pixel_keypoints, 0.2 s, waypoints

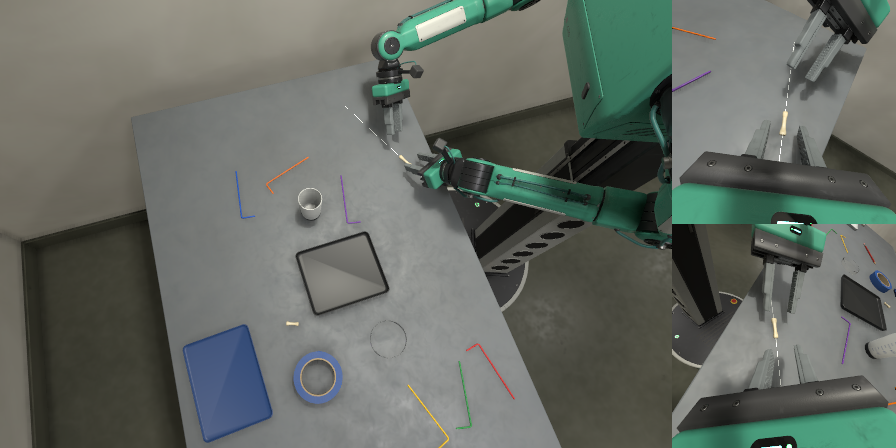R 159 -260 1122, 14 91 39, -64 39 -67, 30. L 216 -168 1118, -52 -28 81, 74 -62 25, 40. Base. Camera 1029, 3 -34 -94

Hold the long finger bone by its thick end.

R553288500 L610418501585397501570416501 B500500500
